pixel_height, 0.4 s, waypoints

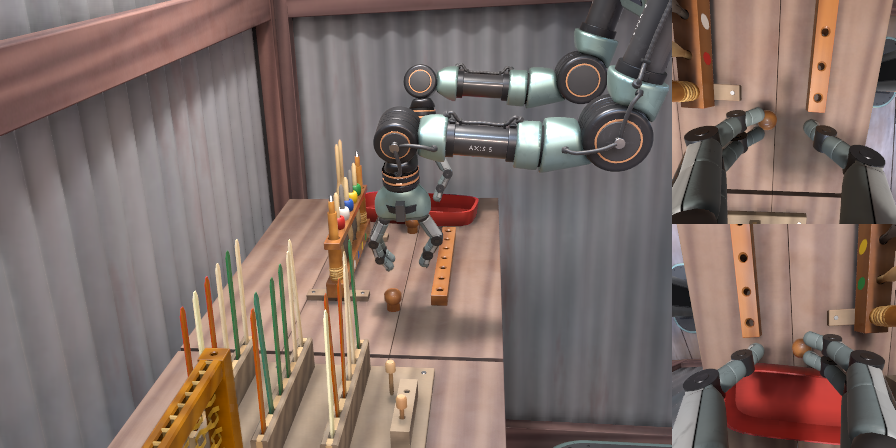R 148 521 1545, -4 97 -22, -98 1 19, 41, tips 0 -30 146, 12 28 147, -12 28 147. L 84 521 1207, 4 98 21, 98 0 -18, 41, tips 0 30 146, 12 -28 147, -12 -29 147. Base. Camera 613, -2 35 94, 100 7 0

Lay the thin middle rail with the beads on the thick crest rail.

R377169140500500500501t500500500i500500500m500500500 L346236141500500500501t500500500i500500500m500500500 B500500500
